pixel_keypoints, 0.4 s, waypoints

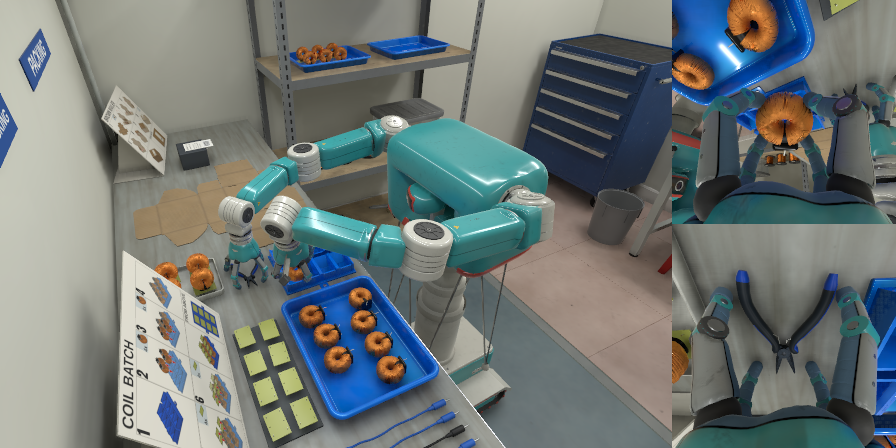R -249 143 1168, 1 81 58, 93 21 -31, 107, tips 0 -72 123, 73 0 123, 0 48 123, -48 0 123. L -99 108 1014, 5 56 82, -75 57 -34, 56, tips 0 36 123, 35 0 123, 0 -34 123, -34 0 122. Base. Camera 1604, -2 -81 -58

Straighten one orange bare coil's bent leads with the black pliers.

R405521507391561508431579506t500500500i500500500m500500499r500500500 L452525499449574502468552497t500479493i473508489m501519494r525509490 B499500500
